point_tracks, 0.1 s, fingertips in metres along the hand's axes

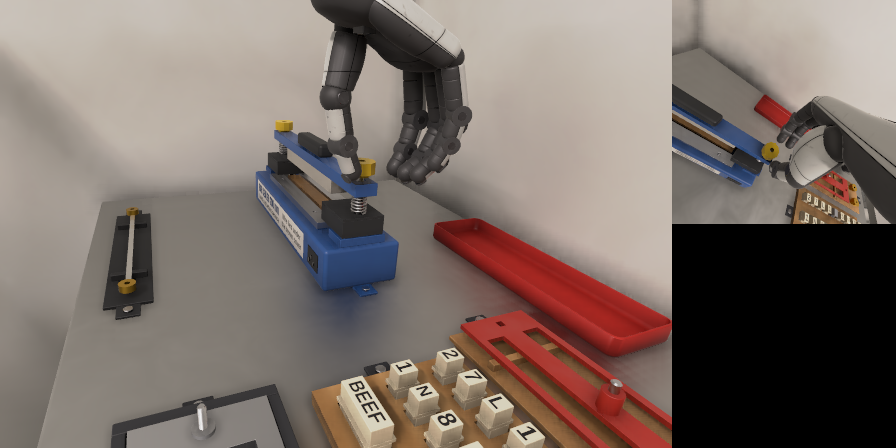R 46 -68 469, -5 92 38, 92 -10 38, 38, tips 22 36 177, 30 95 178, 6 95 178, -18 96 173, -39 99 155. Base. Camera 266, 5 -93 -38
0: (387.9, 43.9, 0.424)
1: (353.3, 162.8, 0.458)
2: (399.5, 160.4, 0.480)
3 thumb: (0.022, 0.036, 0.177)
4 index: (0.030, 0.095, 0.178)
5 middle: (0.006, 0.095, 0.178)
6 ring: (-0.018, 0.096, 0.173)
7 little: (-0.039, 0.099, 0.155)
base: (0.000, 0.000, 0.000)

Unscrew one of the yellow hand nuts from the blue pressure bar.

0: (371.7, 42.8, 0.434)
1: (340.7, 159.4, 0.468)
2: (384.5, 157.2, 0.489)
3 thumb: (0.021, 0.038, 0.177)
4 index: (0.030, 0.094, 0.178)
